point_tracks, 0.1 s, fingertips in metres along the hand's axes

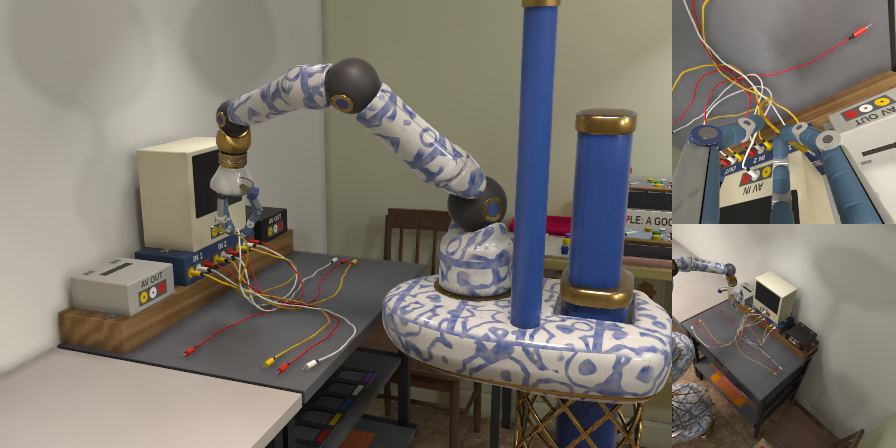R -232 10 1560, -9 91 40, -99 -4 -13, 15, tips 0 -34 147, 6 -1 143, -7 -1 143. Base. Camera 608, -2 -97 -25
0: (231.3, 176.2, 1.513)
1: (237.7, 227.8, 1.563)
2: (221.5, 227.2, 1.558)
3 thumb: (0.000, -0.034, 0.147)
4 index: (0.006, -0.001, 0.143)
5 middle: (-0.007, -0.001, 0.143)
base: (0.000, 0.000, 0.000)

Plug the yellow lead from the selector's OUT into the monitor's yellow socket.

0: (236.9, 174.3, 1.534)
1: (244.2, 224.8, 1.586)
2: (229.4, 223.6, 1.586)
4 index: (-0.005, -0.002, 0.137)
5 middle: (0.004, -0.002, 0.137)
